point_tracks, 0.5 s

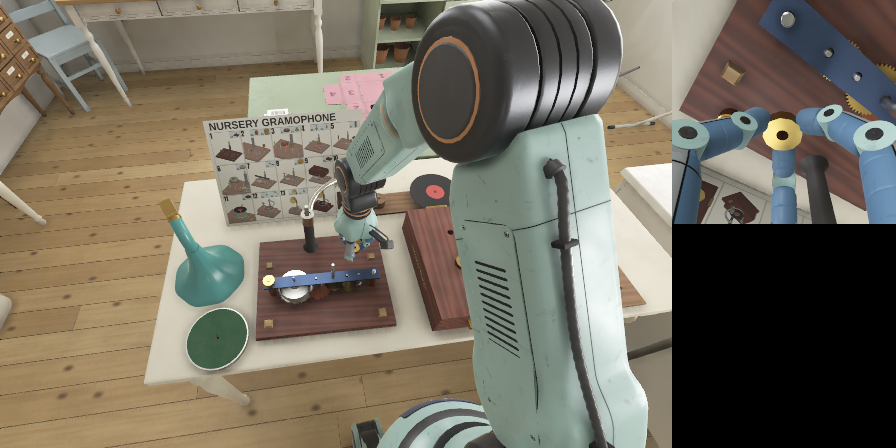R 44 57 770, 0 59 81, -98 18 -13, 21, tips 0 -19 146, 16 9 146, -16 9 146. Base. Head -8 54. Camera 759, 0 -59 -81
0: (355.3, 216.8, 0.673)
1: (360.9, 244.8, 0.772)
2: (344.7, 248.0, 0.767)
3: (0.000, -0.019, 0.146)
4: (0.016, 0.009, 0.146)
5: (-0.016, 0.009, 0.146)
base: (0.000, 0.000, 0.000)
head: (-0.142, 0.943)

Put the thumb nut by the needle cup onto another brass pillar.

0: (369.7, 219.1, 0.625)
1: (367.0, 245.9, 0.730)
2: (363.5, 254.9, 0.715)
3: (0.000, -0.006, 0.141)
4: (0.002, 0.000, 0.139)
5: (-0.002, -0.001, 0.138)
head: (-0.144, 0.943)
